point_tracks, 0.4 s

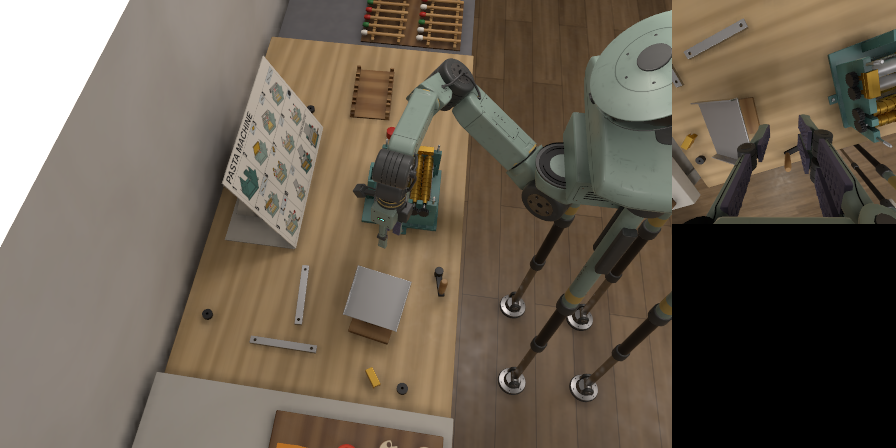R 119 23 1403, 3 53 84, 49 -74 46, 36. Base. Camera 1387, -2 -53 -85
0: (389.2, 203.8, 1.302)
1: (381.1, 242.1, 1.390)
2: (391.9, 224.0, 1.416)
base: (0.000, 0.000, 0.000)

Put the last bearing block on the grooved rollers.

0: (384.6, 245.9, 1.255)
1: (374.2, 281.4, 1.346)
2: (390.1, 264.7, 1.367)
